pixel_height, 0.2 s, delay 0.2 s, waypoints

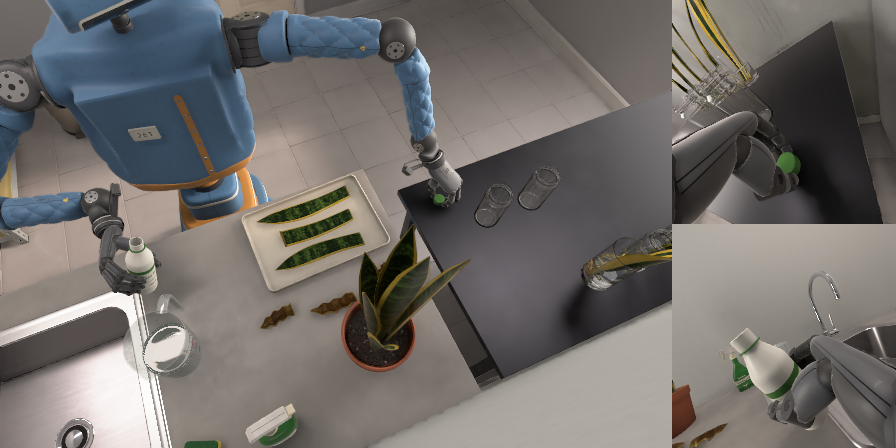R -430 865 334, 85 33 -41, -30 -33 -89, 37, tips 16 17 123, 26 69 125, 6 73 125, -15 76 121. L 305 1118 669, 0 100 0, -82 0 57, 24, tips 16 -23 123, 25 -64 125, 6 -62 124, -13 -41 65. Camera 1134, -1 89 46, 100 1 0

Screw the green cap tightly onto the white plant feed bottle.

R145272269500500500485t503531492i499482495m500489497r500497500 L439198013499499501485t504467488i499518494m500514494r500500496
